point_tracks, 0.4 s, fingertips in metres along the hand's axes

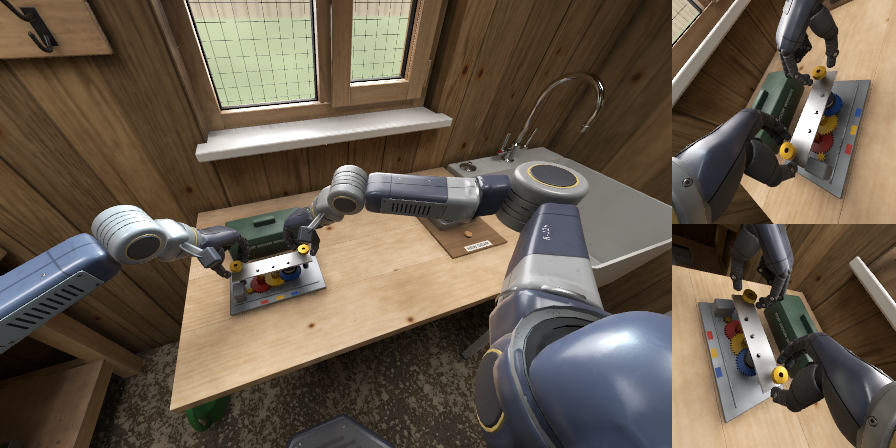R -82 60 594, 1 72 69, -87 -34 37, 36, tips 14 21 124, 24 72 125, 6 72 125, -10 41 60, -22 40 55. L -239 97 554, 0 73 69, -38 64 -67, 36, tips 14 -22 124, 24 -72 126, 7 -73 125, -10 -42 60, -22 -40 54. Base. Head -18 43. Camera 544, 0 -72 -69
0: (296.8, 210.9, 0.511)
1: (311.8, 251.1, 0.584)
2: (293.7, 242.8, 0.604)
3 thumb: (0.014, 0.021, 0.124)
4 index: (0.024, 0.072, 0.125)
5 middle: (0.006, 0.072, 0.125)
6 ring: (-0.010, 0.041, 0.060)
7 little: (-0.022, 0.040, 0.055)
10: (215.9, 227.9, 0.471)
11: (225.4, 273.3, 0.535)
12: (241.2, 255.5, 0.573)
13 thumb: (0.014, -0.022, 0.124)
14 index: (0.024, -0.072, 0.126)
15 middle: (0.007, -0.073, 0.125)
16 ring: (-0.010, -0.042, 0.060)
17 little: (-0.022, -0.040, 0.054)
base: (0.000, 0.000, 0.000)
head: (-0.318, 0.759)

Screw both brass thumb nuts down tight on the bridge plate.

0: (297.4, 210.5, 0.512)
1: (313.8, 245.4, 0.597)
2: (291.7, 247.5, 0.592)
5 middle: (0.006, 0.071, 0.125)
6 ring: (-0.010, 0.040, 0.065)
7 little: (-0.022, 0.040, 0.059)
10: (216.1, 227.9, 0.472)
11: (233.3, 273.7, 0.535)
12: (234.6, 255.1, 0.574)
13 thumb: (0.015, -0.021, 0.124)
14 index: (0.024, -0.071, 0.126)
15 middle: (0.007, -0.073, 0.126)
16 ring: (-0.010, -0.040, 0.065)
17 little: (-0.021, -0.039, 0.059)
